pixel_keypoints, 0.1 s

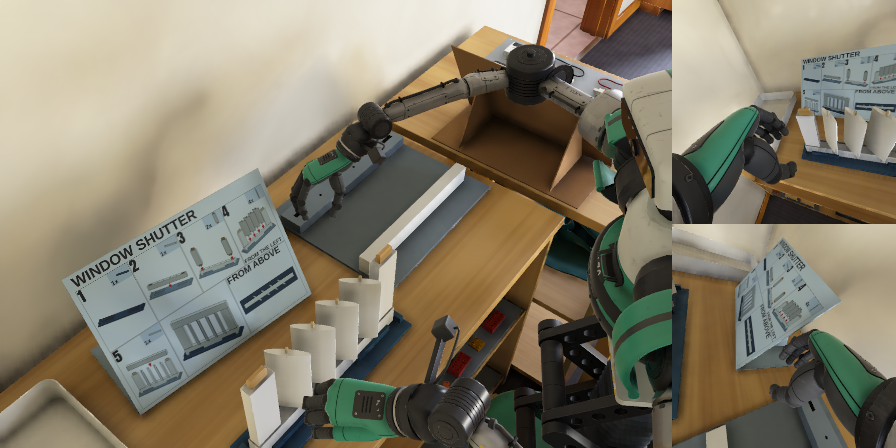R -35 -25 1424, -6 85 52, -98 5 -21, 42, tips 15 18 124, 21 75 126, 4 76 125, -13 76 122, -27 78 109. L 12 252 957, -15 38 91, 98 20 8, 44, tips 12 -17 124, 21 -76 126, 4 -77 125, -12 -77 121, -28 -79 109. Base. Camera 1174, 0 -69 -72

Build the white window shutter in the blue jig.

R480401531494479525462477531t500500500i500500500m500500500l500500500 L523749500531775500483762500t500501500i500500500m499500500r500501500l501500500 B500500500
